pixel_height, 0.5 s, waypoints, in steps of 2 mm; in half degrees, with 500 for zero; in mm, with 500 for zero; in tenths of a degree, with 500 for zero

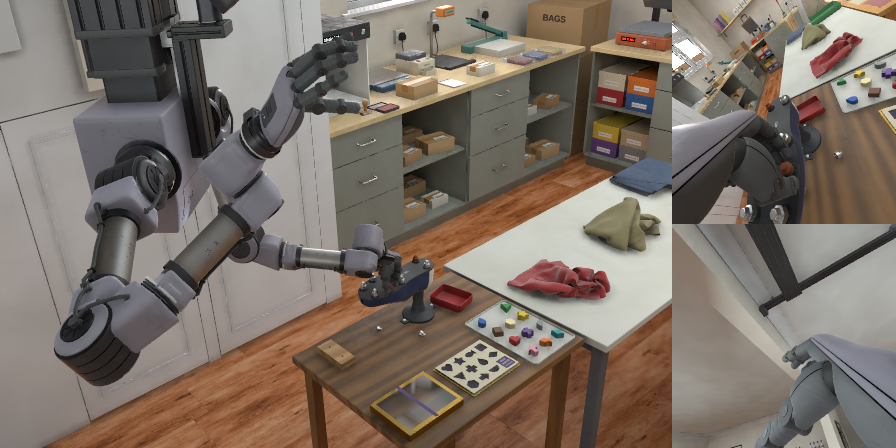R 1 261 944, 98 -11 15, -3 -90 -44, 96, tips 15 -12 123, 26 105 124, 5 106 125, -16 106 122, -40 102 103. L 83 1042 1621, -1 100 0, -46 0 -89, 24, tips 15 -27 124, 22 -66 125, 5 -66 125, -11 -40 66, -27 -38 59. Base. Camera 1232, -3 46 89, 100 7 0

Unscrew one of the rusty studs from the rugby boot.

R348077486500500500500i500500500r500500500 L390284095499635500501t500500500i500500500m500499500r500500500l500500500 B500500500
